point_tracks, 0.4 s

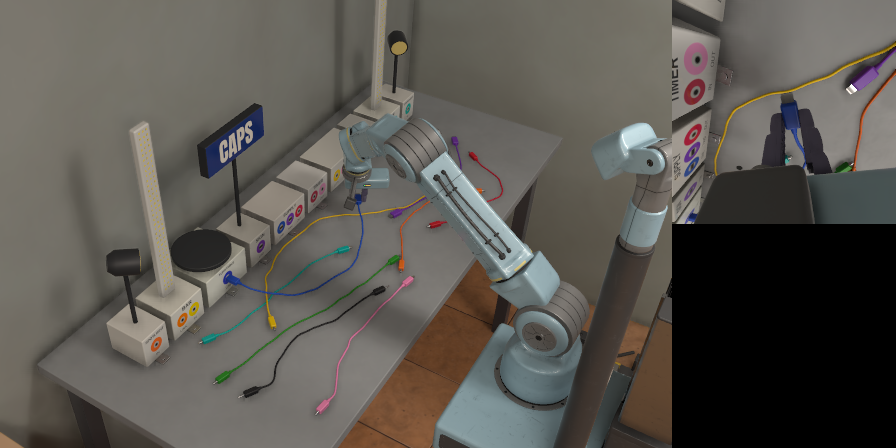R 47 -66 1983, -3 61 80, 100 -1 5, 15. Base. Camera 1286, 1 -77 -64
0: (356.3, 163.4, 1.888)
1: (346.8, 196.0, 1.982)
2: (361.2, 195.8, 1.984)
base: (0.000, 0.000, 0.000)

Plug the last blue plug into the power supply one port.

0: (346.6, 167.6, 1.861)
1: (337.5, 201.4, 1.953)
2: (345.3, 199.8, 1.958)
